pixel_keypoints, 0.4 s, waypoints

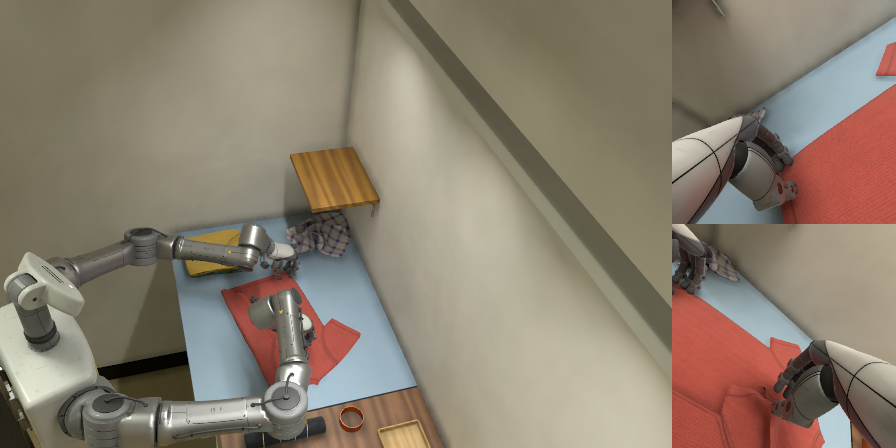R -119 350 1930, -8 73 68, 88 -27 39, 9, tips 16 38 134, 25 63 135, 6 63 135, -11 64 132. L -172 171 2176, -7 73 68, -88 28 -39, 20, tips 16 -32 134, 25 -68 135, 7 -69 135, -11 -63 131. Base. Camera 2435, 7 -73 -68

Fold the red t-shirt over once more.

R462642510455682509466676510t500500500i500500500m500500500r500501500 L449537500442578499455571501t500500500i500500500m500499500r500500500 B500500500
